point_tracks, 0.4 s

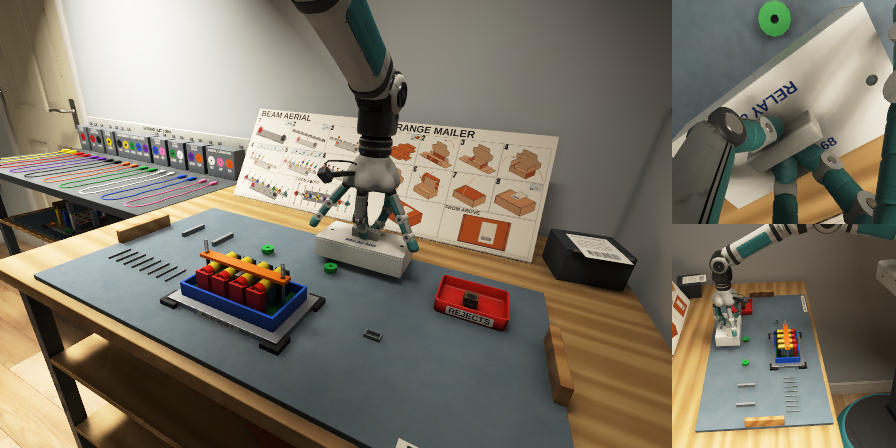R 61 12 643, -6 92 38, 44 -32 84, 12, tips 0 -14 146, 101 -33 139, 8 12 145, -7 12 146, -101 -33 139. Base. Camera 338, 5 -92 -38
0: (371.9, 169.4, 0.598)
1: (362.6, 231.9, 0.630)
2: (368.5, 226.5, 0.657)
3: (0.000, -0.014, 0.146)
4: (0.101, -0.033, 0.139)
5: (0.008, 0.012, 0.145)
6: (-0.007, 0.012, 0.146)
7: (-0.101, -0.033, 0.139)
base: (0.000, 0.000, 0.000)

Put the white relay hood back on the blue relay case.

0: (360.1, 152.3, 0.566)
1: (352.2, 218.1, 0.603)
2: (356.5, 214.8, 0.620)
3: (0.000, 0.006, 0.133)
4: (0.094, -0.030, 0.143)
5: (0.000, -0.003, 0.135)
6: (0.002, -0.004, 0.135)
7: (-0.094, -0.031, 0.143)
